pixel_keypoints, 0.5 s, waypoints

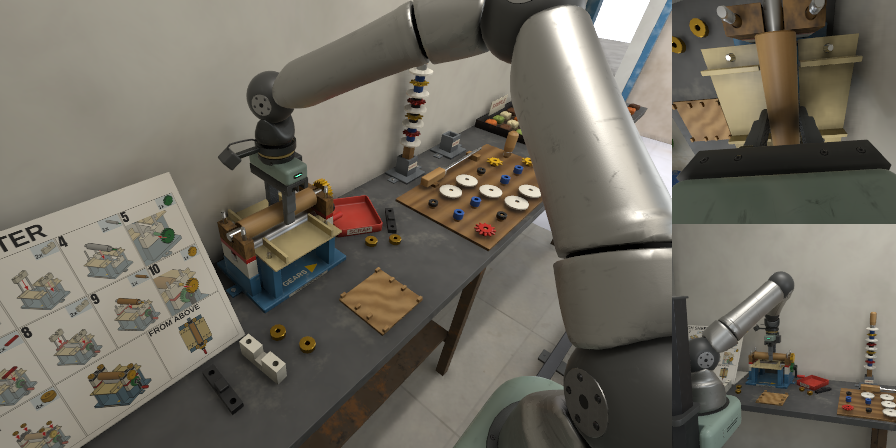R -105 -23 732, -2 79 62, -70 -45 56, 37. Base. Camera 569, 2 -78 -62

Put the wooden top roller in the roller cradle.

R439337425452440435436425430 B500500500
